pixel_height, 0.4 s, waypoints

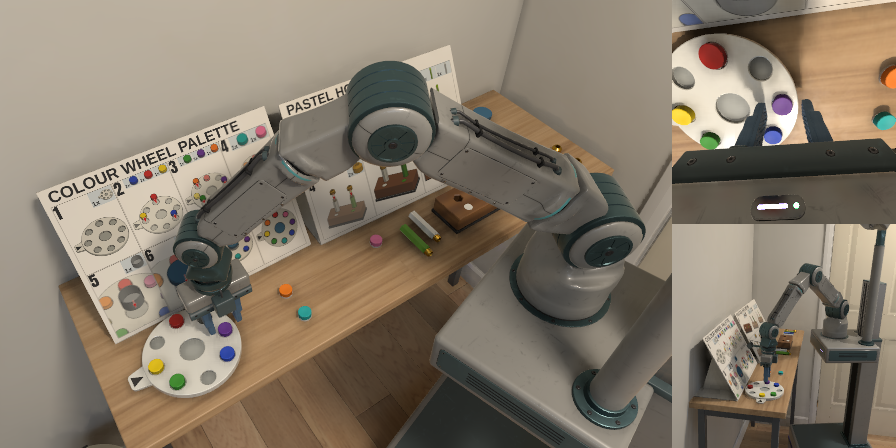R -200 849 538, 0 100 0, 84 0 54, 40. Base. Camera 893, 0 74 67, 100 0 0

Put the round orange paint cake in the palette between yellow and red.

R254287075504500502504 B500500500
